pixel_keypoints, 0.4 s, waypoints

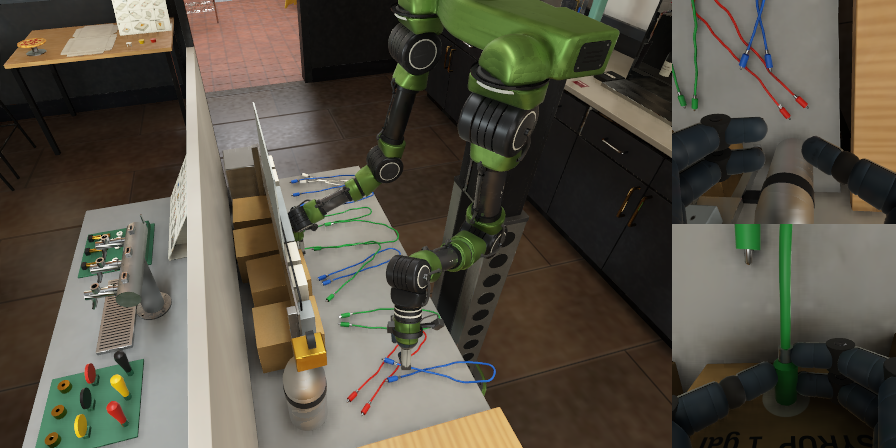R -154 108 1686, -3 76 65, 33 62 -71, 9, tips 0 -12 126, 12 12 130, -12 14 131. L 155 304 1050, -1 64 77, 3 77 -64, 23, tips 0 20 129, 12 -19 131, -12 -19 130. Base. Camera 1229, -2 -75 -66

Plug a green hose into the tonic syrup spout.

R459505499458534503461545496t500491503i500507500m500506500 L554639614551685600549660603t500500500i500500500m500500500 B500500500
